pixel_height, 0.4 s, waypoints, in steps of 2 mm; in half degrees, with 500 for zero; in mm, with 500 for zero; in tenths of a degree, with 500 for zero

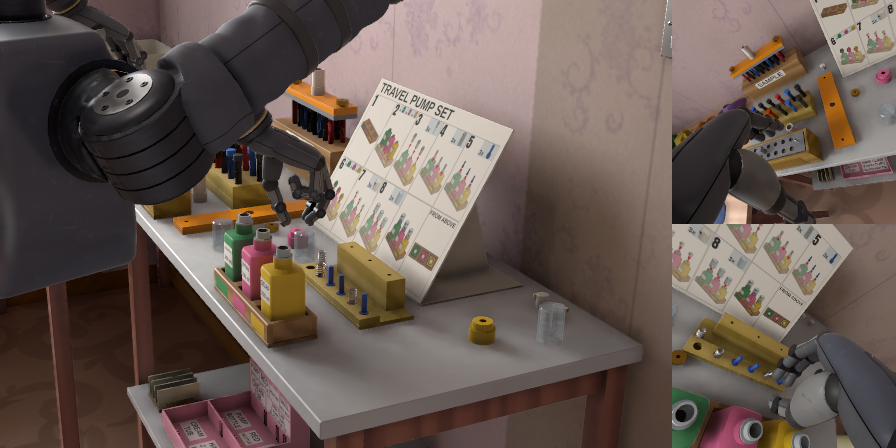R -48 448 1283, 5 100 -4, 96 -4 26, 17, tips 15 31 124, 24 63 125, 6 63 125, -10 40 64, -21 39 59. L -362 333 1592, 0 100 0, -73 0 -68, 96, tips 15 12 123, 21 -106 124, 4 -106 125, -13 -107 122, -28 -104 102. Base. Camera 1413, 0 34 94, 100 -1 0

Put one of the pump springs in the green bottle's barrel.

R313215466505449501501t500500500i500500500m500500500r500500501l500500501 L112083540 B500500500
